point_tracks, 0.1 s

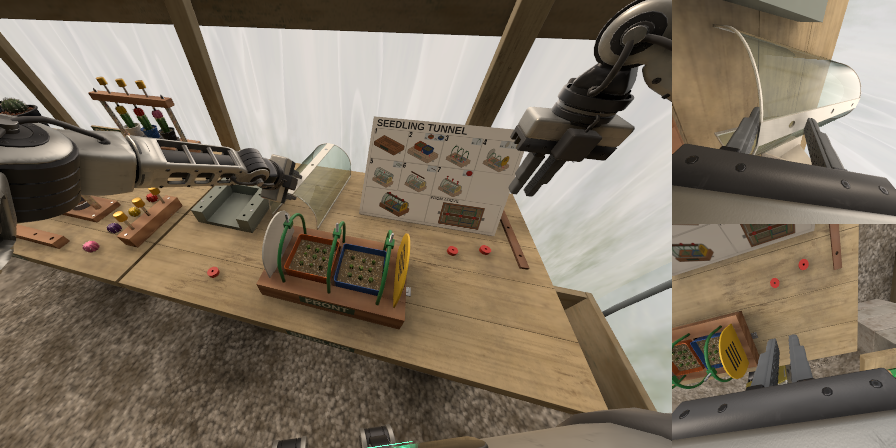R 330 -65 393, 0 68 73, 97 19 -18, 14. L -122 -111 665, 26 3 97, 28 -96 -5, 54. Base. Head -6 47. Camera 533, 0 -68 -73
0: (577.2, 115.3, 0.305)
1: (512.3, 184.3, 0.396)
2: (534.0, 187.4, 0.390)
10: (272.5, 176.4, 0.549)
11: (297.2, 173.6, 0.664)
12: (290.4, 197.7, 0.667)
base: (0.000, 0.000, 0.000)
head: (-0.104, 0.820)

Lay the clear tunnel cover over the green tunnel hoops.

0: (576.9, 115.5, 0.305)
1: (512.1, 184.4, 0.397)
2: (533.7, 187.5, 0.391)
10: (272.4, 179.7, 0.555)
11: (297.1, 174.5, 0.665)
12: (292.5, 194.4, 0.673)
head: (-0.106, 0.820)
